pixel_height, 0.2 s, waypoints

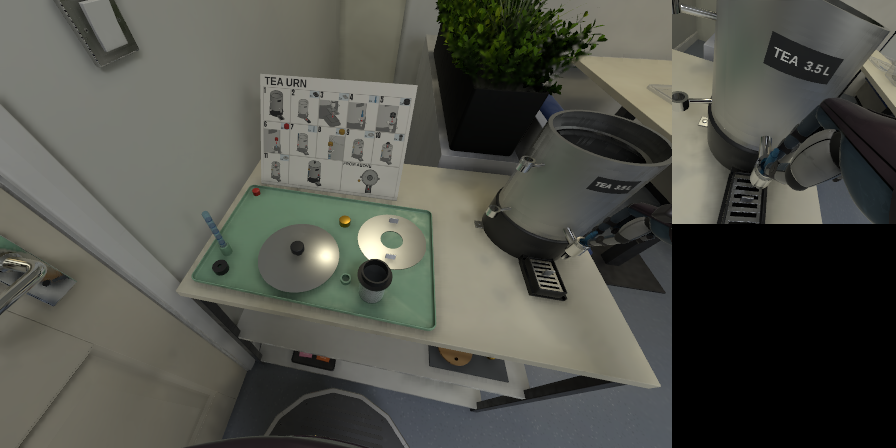R 472 368 280, -26 95 19, 52 -3 86, 1, tips 13 28 105, 14 46 106, 5 37 57, -8 35 50, -18 34 46. Base. Head 11 50. Camera 526, 0 76 65, 100 0 0

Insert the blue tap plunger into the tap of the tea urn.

R595236158500500500509t500492500i499509500m500500501r500500501l501500501 B500500500
